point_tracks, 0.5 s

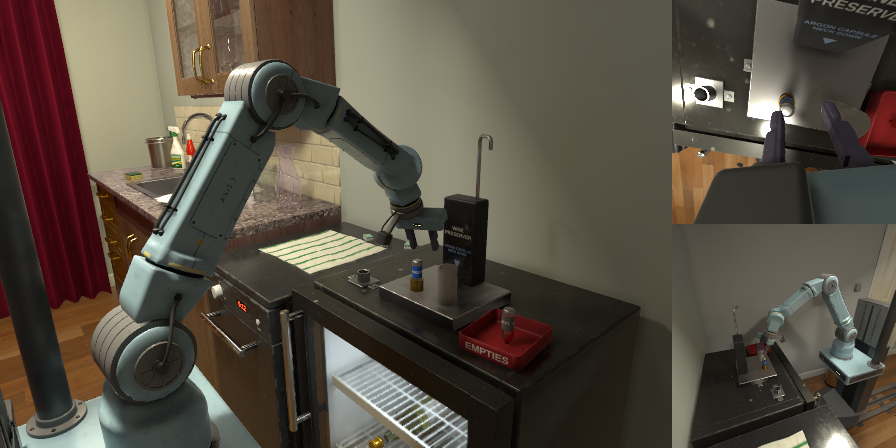R 177 42 1017, 29 79 54, 85 5 -52, 38. Base. Camera 474, -4 -96 -28
0: (403.5, 197.7, 0.952)
1: (402.5, 241.1, 1.032)
2: (427.3, 242.9, 1.002)
base: (0.000, 0.000, 0.000)

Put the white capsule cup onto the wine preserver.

0: (417.8, 196.3, 0.931)
1: (406.8, 247.0, 0.994)
2: (437.9, 245.7, 0.978)
